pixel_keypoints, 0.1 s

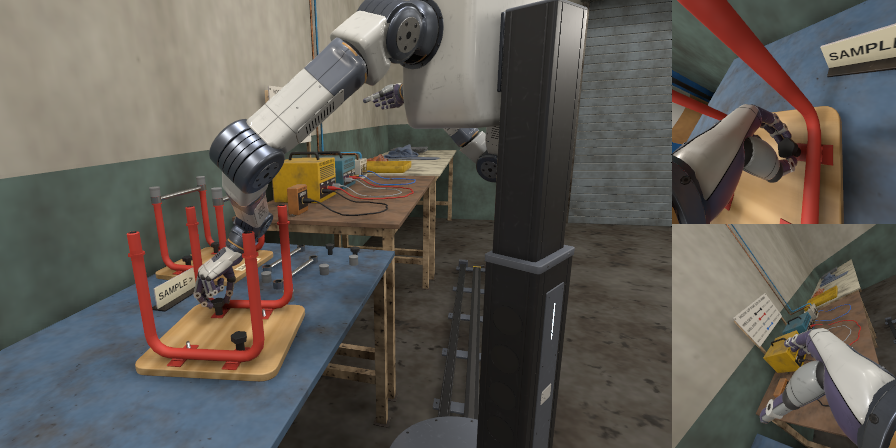R 121 -432 1415, -89 19 41, 33 -35 87, 96, tips 15 -12 123, 21 106 124, 4 106 125, -13 107 122, -28 104 102. L -292 189 1013, 4 97 25, 91 -14 40, 26, tips 15 -27 124, 23 -68 125, 6 -67 125, -10 -40 61, -21 -39 56. Base. Camera 1201, -4 -97 -25

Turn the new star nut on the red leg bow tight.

R567295501529314501538310501 L376543500387611491376612510t501484496i500506498m500506498r500500498l500500499 B500500500
